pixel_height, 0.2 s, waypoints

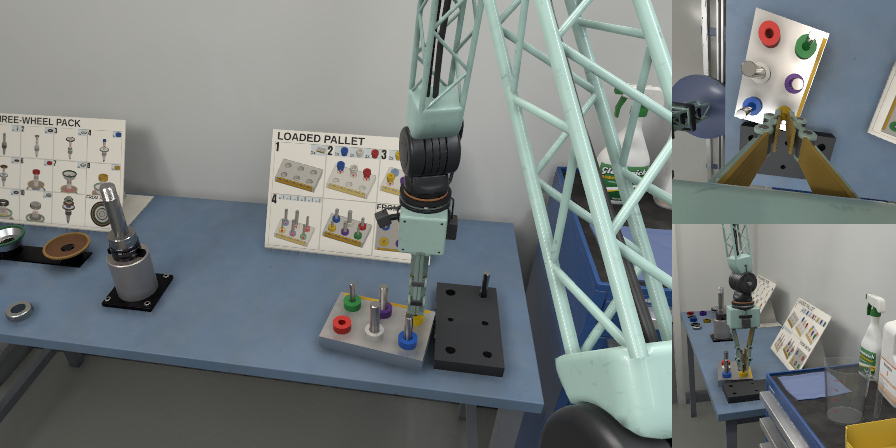R 147 735 793, 0 100 0, 17 0 99, 11. Base. Camera 816, -1 56 83, 100 2 0

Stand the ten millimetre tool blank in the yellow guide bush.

R415300083501500500523 B500500500
